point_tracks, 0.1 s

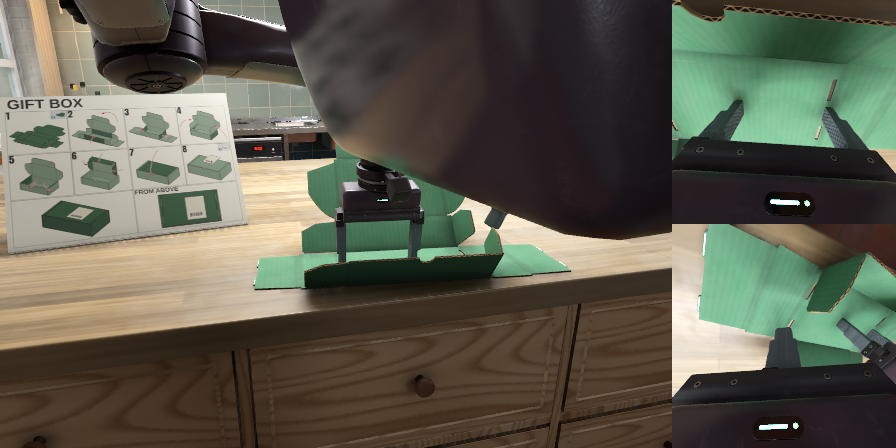R 253 -7 689, -34 86 39, -77 -2 -63, 0. L 65 54 673, 1 91 40, -100 4 -8, 99. Base. Camera 268, -2 -95 -30
0: (532.7, 149.3, 0.643)
1: (497.1, 218.9, 0.696)
2: (490.3, 218.6, 0.683)
10: (379.1, 184.5, 0.624)
11: (338.4, 259.8, 0.668)
12: (414.1, 256.0, 0.678)
base: (0.000, 0.000, 0.000)

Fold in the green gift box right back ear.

0: (522.4, 143.6, 0.631)
1: (491.4, 216.8, 0.681)
2: (487.6, 218.4, 0.665)
10: (378.8, 195.3, 0.627)
11: (338.6, 270.0, 0.670)
12: (414.0, 265.9, 0.679)
